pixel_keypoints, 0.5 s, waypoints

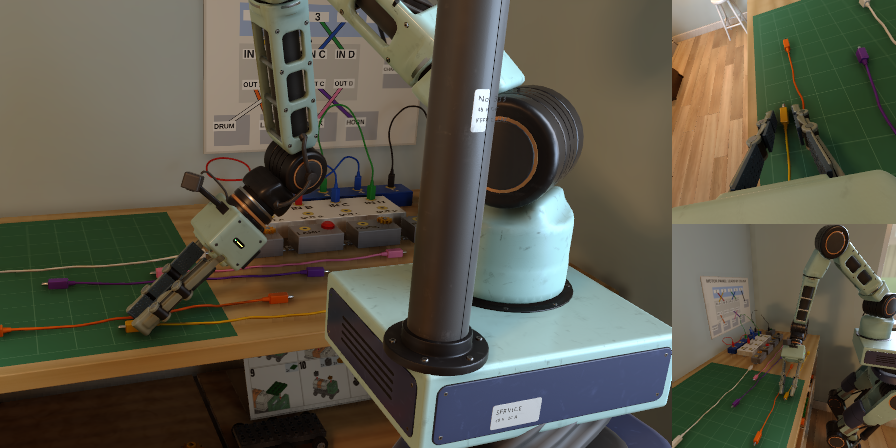R -252 117 1048, -70 71 -6, -40 -33 85, 29. Base. Camera 501, 6 -94 -34

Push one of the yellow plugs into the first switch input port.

R374540501313644506308626497 B499500500
